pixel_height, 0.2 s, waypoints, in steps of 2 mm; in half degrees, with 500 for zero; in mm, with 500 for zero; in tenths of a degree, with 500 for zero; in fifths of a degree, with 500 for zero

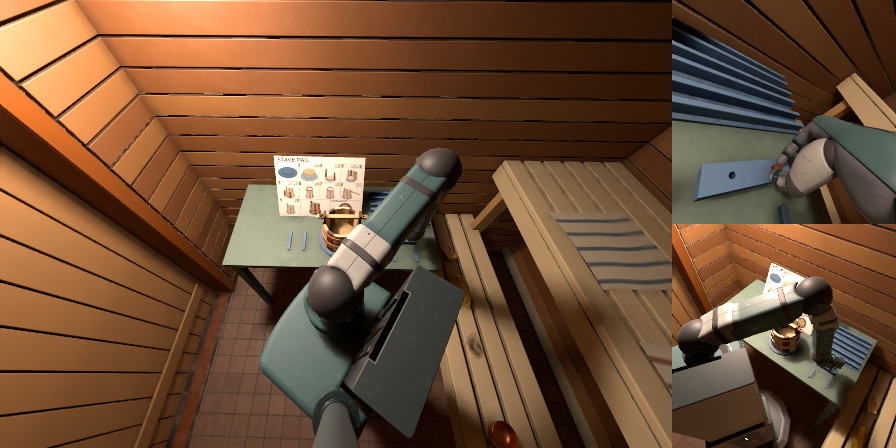R 349 901 527, 0 100 0, 69 0 72, 1, tips 15 35 123, 16 59 124, 7 43 65. Base. Head -55 56. Camera 1746, 0 83 56, 100 0 0

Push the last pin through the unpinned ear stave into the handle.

R411235430500500500499t500507498i501493498m500501499 B500500500
